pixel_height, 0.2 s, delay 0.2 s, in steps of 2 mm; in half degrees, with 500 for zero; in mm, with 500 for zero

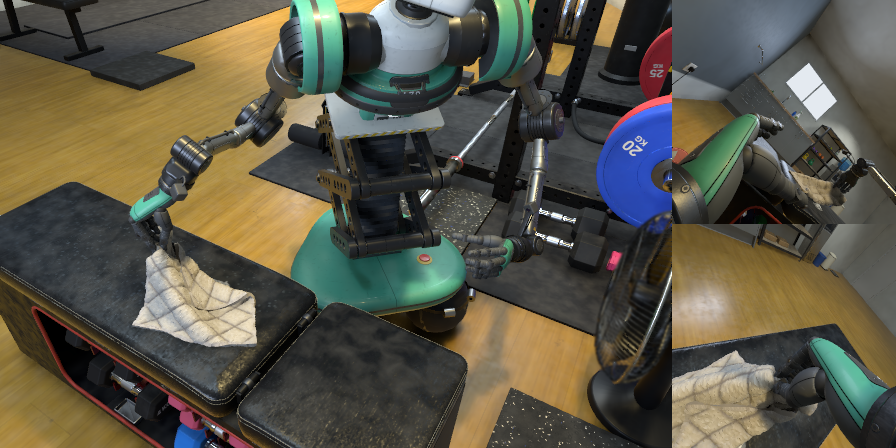R -373 677 832, 3 100 -7, -99 2 -15, 0, tips 16 35 125, 22 49 125, 3 47 124, -12 47 121, -28 49 109. L 289 700 868, -99 -17 -1, -6 29 96, 96, tips 15 12 123, 21 -106 124, 4 -106 125, -13 -107 122, -28 -104 102. Camera 1268, 1 59 80, 100 -1 0

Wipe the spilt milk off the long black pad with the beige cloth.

R156245295t506545474i496474486m502489494r500500500l500500500 L464245284
